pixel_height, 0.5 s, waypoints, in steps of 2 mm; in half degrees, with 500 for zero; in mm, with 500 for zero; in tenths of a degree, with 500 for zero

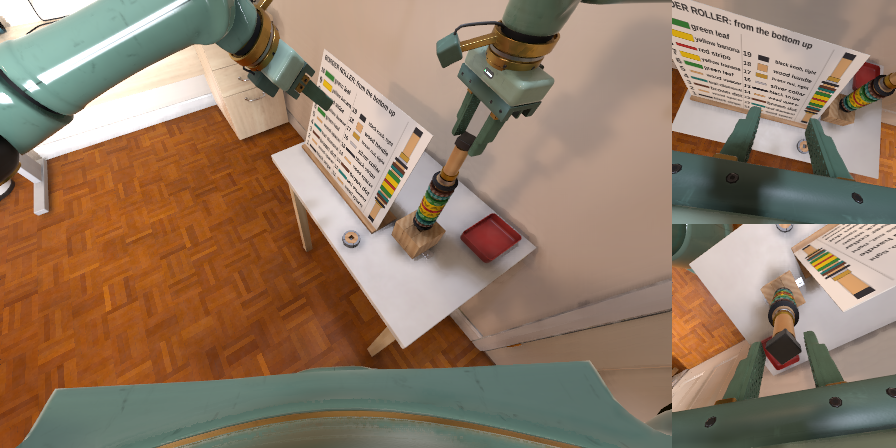R 218 281 343, 0 100 0, -27 0 96, 42. L -35 260 432, 53 76 37, 57 0 -82, 48. Base. Camera 1329, 0 85 53, 100 0 0

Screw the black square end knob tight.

R468137524500448500466 L315093534
